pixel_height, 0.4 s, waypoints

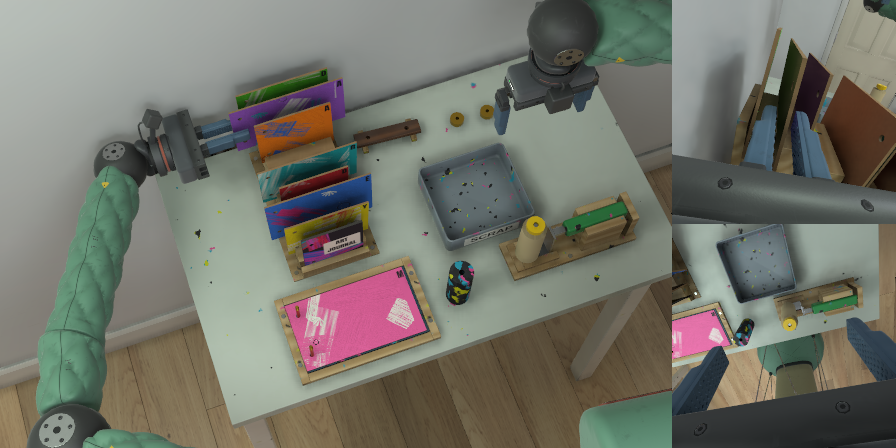R 245 1347 772, 0 100 0, 95 0 30, 110. L -215 1561 875, 94 0 33, 33 -3 -94, 16. Base. Camera 1708, -3 91 41, 100 4 0

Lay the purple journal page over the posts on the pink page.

R539113362500500500500 L240128147500500501484 B500500500
